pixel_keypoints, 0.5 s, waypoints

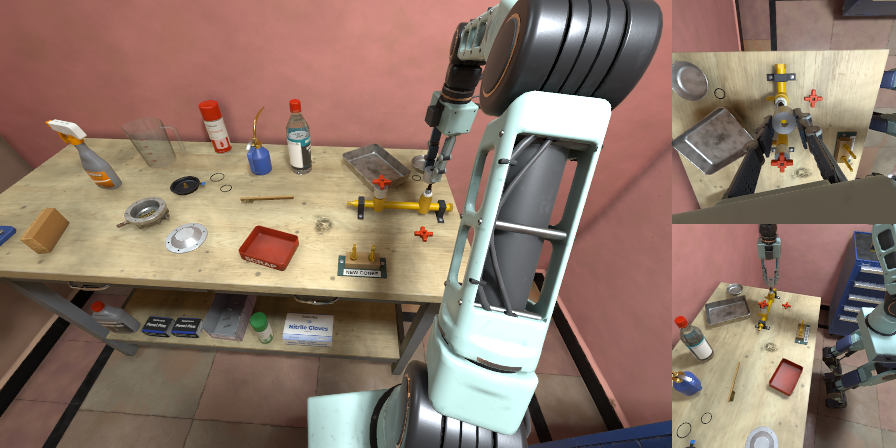R 254 -144 713, 0 68 73, 18 72 -67, 35. Camera 591, 0 -68 -73

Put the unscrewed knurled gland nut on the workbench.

R575398485568456467564461506
